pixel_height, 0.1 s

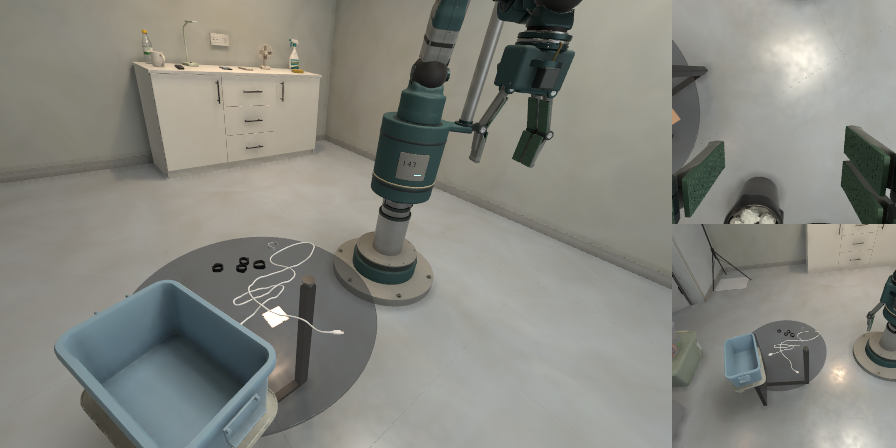R 391 177 670, 2 100 -1, 99 -2 15, 110. Camera 582, 5 51 86, 99 -10 0

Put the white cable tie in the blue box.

R474160382501489502460
